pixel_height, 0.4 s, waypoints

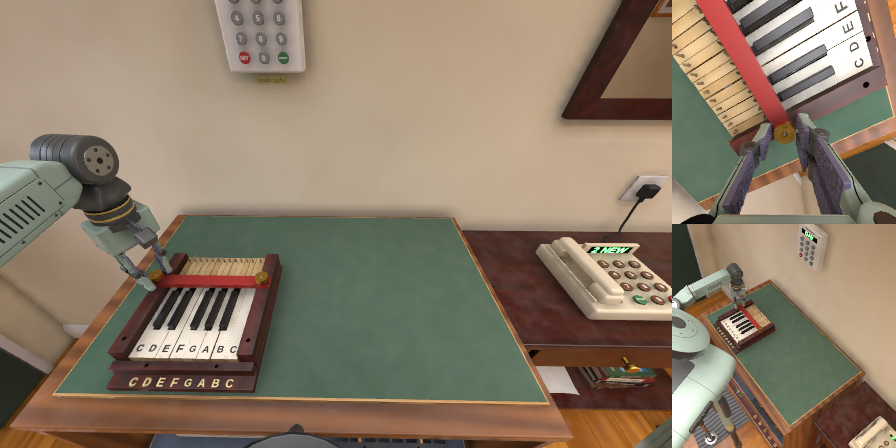R -368 410 343, 0 100 0, -49 0 -87, 31. Base. Camera 516, 0 64 77, 100 0 0

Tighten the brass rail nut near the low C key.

R153271106501397500500 B500500500
